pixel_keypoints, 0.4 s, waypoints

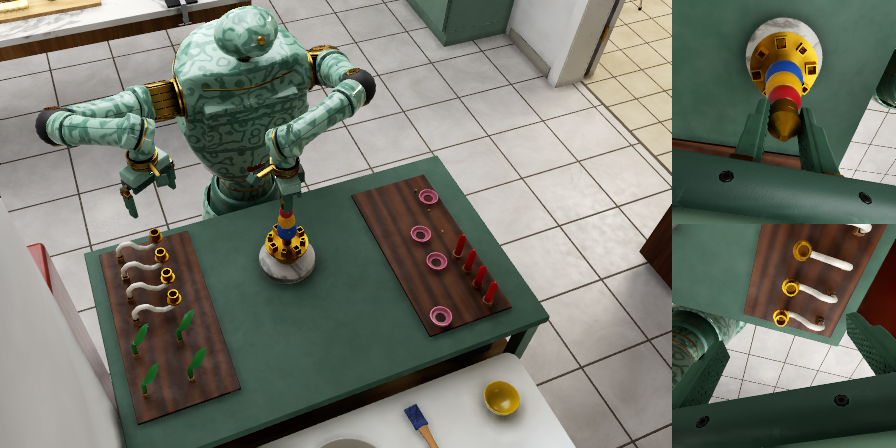R -439 -63 1576, -5 63 77, -61 60 -52, 110. L -126 -53 1652, -4 63 78, -34 -74 58, 26. Base. Camera 1509, 4 -63 -78

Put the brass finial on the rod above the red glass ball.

R309407500 L447417500451462495447470505 B500500500
